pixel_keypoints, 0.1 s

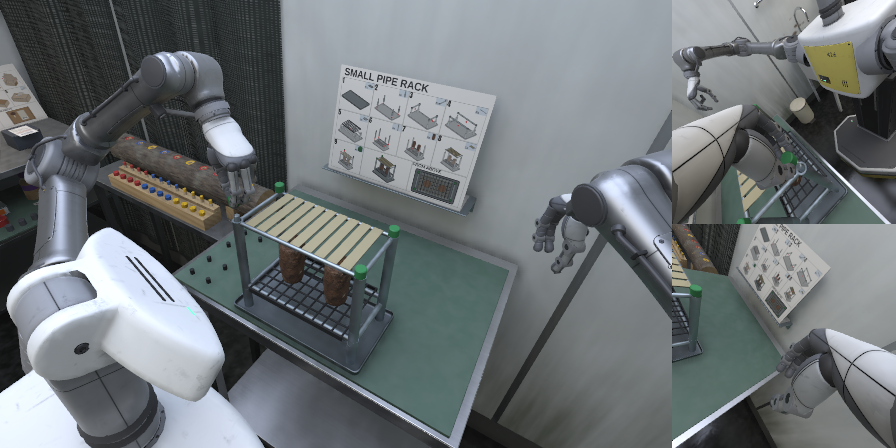R 361 51 638, -4 80 60, 6 -60 80, 35, tips 14 25 135, 26 76 136, 7 76 136, -11 44 71. L -202 -54 752, -4 80 60, -70 -46 56, 12, tips 16 -35 134, 26 -64 135, 6 -63 135, -11 -47 60. Base. Camera 745, 4 -80 -60

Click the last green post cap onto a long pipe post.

R742454500t500500500i500500500m500500500r500500500 L390379507395459500401465509t499487496i498508497m500504498r500501500 B500500500
